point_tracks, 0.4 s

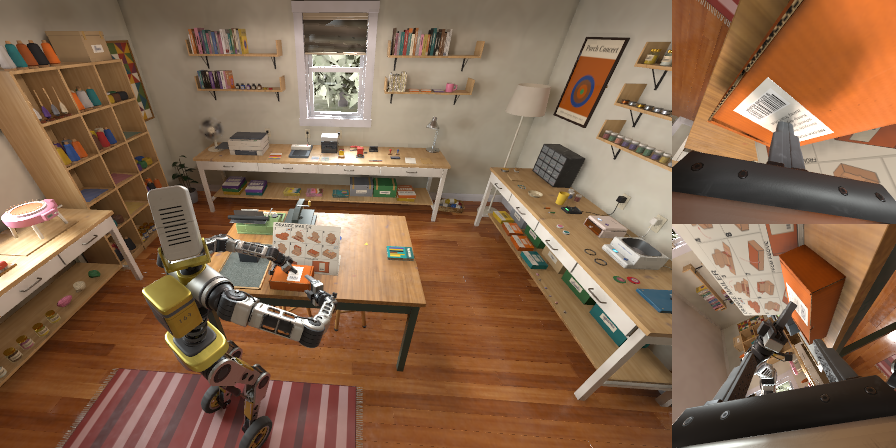R -149 312 1449, -58 -29 76, -4 94 33, 79. L -238 276 1632, 49 56 67, -43 -51 74, 0. Base. Camera 1234, 0 -83 -56
0: (318.5, 294.6, 1.357)
1: (306.3, 274.9, 1.433)
2: (306.2, 291.6, 1.466)
10: (281.5, 260.8, 1.551)
11: (293.6, 269.3, 1.639)
12: (294.7, 271.5, 1.624)
base: (0.000, 0.000, 0.000)

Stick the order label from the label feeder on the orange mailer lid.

0: (318.5, 294.7, 1.358)
1: (306.3, 274.9, 1.433)
2: (306.2, 291.7, 1.466)
10: (281.5, 260.7, 1.549)
11: (293.5, 269.2, 1.638)
12: (294.8, 271.7, 1.621)
